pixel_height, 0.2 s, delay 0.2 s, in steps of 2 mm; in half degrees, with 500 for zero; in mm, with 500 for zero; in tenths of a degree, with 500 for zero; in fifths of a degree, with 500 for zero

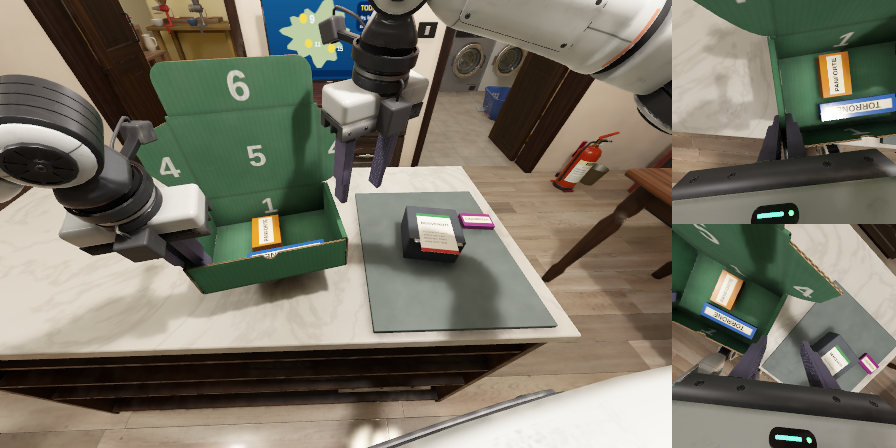R 39 250 333, -6 99 12, 83 -2 56, 62. L -226 333 231, -5 97 23, 97 -1 24, 9. Base. Head -14 46. Camera 1345, 0 72 70, 100 0 0

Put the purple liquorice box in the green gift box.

R413181545498477498503 L198262507501500499491 B500500500 E501500
